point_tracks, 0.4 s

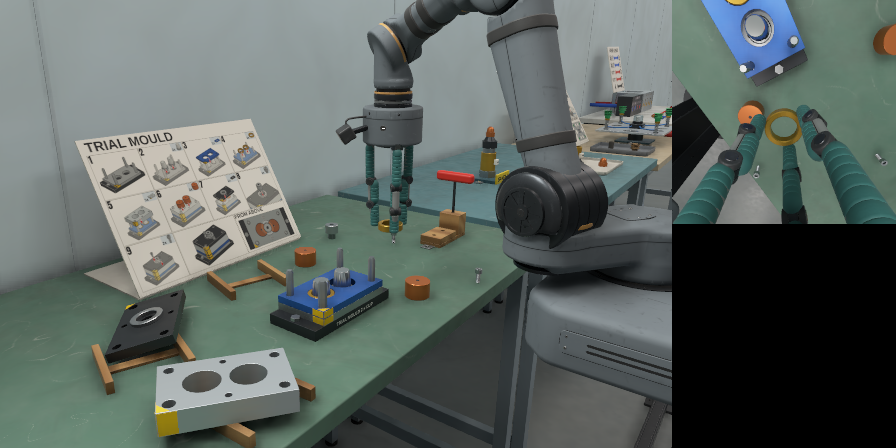R 97 -8 972, 1 95 31, -92 -11 38, 42. Base. Camera 411, -1 -95 -30
0: (390.9, 151.7, 0.936)
1: (406.5, 220.6, 0.961)
2: (372.9, 216.8, 0.984)
base: (0.000, 0.000, 0.000)

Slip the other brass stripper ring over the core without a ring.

0: (349.9, 167.6, 0.877)
1: (365.7, 240.2, 0.905)
2: (333.3, 236.5, 0.923)
